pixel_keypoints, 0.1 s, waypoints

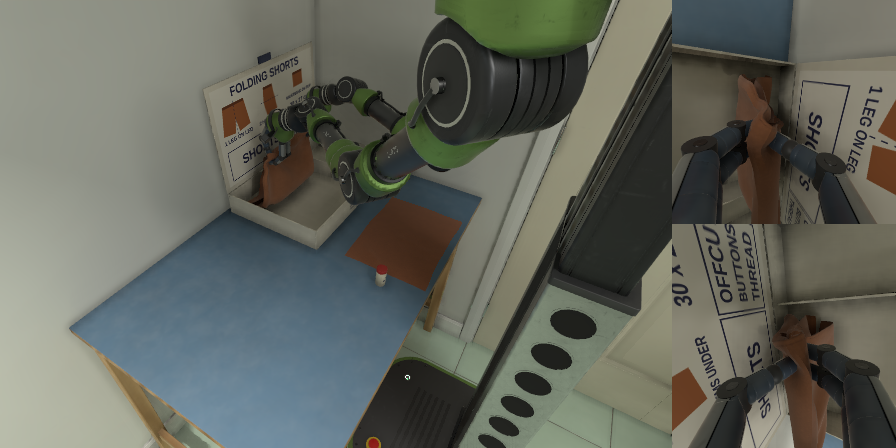R -103 -324 1319, -44 49 75, 73 68 -2, 1, tips 0 6 139, 12 24 146, -12 24 146. L -206 -215 1189, -44 50 75, -73 -68 2, 2, tips 0 -9 139, 12 -28 145, -12 -28 145. Base. Camera 822, 2 -76 -65

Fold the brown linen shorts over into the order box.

R475292487457328488460331488t500515490i500480493m500478492 L434327486417364486421368487t500484489i500519495m500519495 B500500500
